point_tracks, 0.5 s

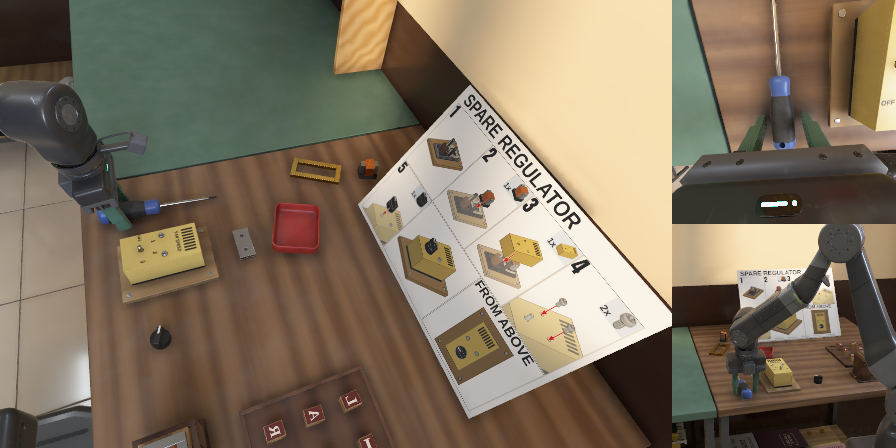R -381 -24 705, 0 55 84, 36 78 -51, 50. Camera 1363, 12 -58 -81
0: (85.1, 164.7, 0.604)
1: (119.4, 195.0, 0.723)
2: (122.8, 225.2, 0.687)

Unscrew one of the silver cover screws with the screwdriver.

0: (53.4, 178.7, 0.603)
1: (117.8, 195.6, 0.722)
2: (121.0, 226.0, 0.686)
